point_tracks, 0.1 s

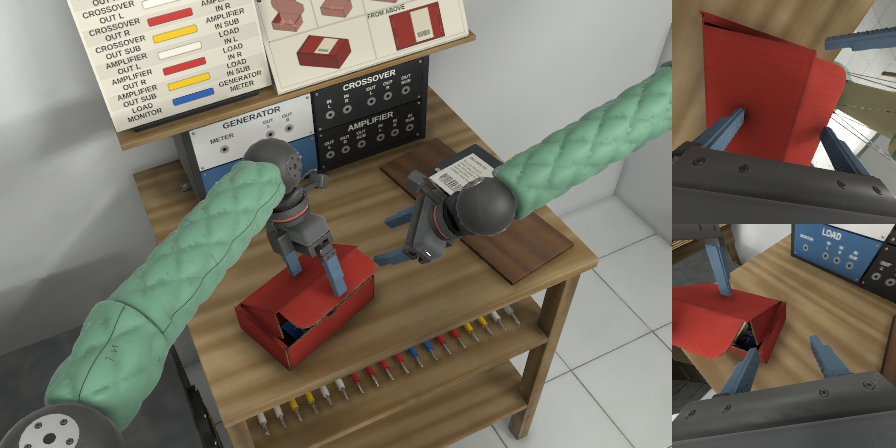R 89 29 1140, -65 26 71, 27 -80 54, 70. L -33 86 1079, 30 81 50, 65 22 -73, 106. Base. Camera 968, -6 -69 -73
0: (439.9, 221.1, 1.055)
1: (380.6, 261.2, 1.116)
2: (392.5, 218.8, 1.164)
10: (290.4, 215.8, 1.018)
11: (340.1, 287.1, 1.032)
12: (291.7, 265.6, 1.125)
base: (0.000, 0.000, 0.000)

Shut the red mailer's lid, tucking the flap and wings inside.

0: (434.4, 203.5, 1.067)
1: (384.5, 256.9, 1.119)
2: (384.3, 214.0, 1.172)
10: (289.6, 216.2, 1.019)
11: (339.5, 287.4, 1.033)
12: (291.0, 266.2, 1.125)
base: (0.000, 0.000, -0.001)
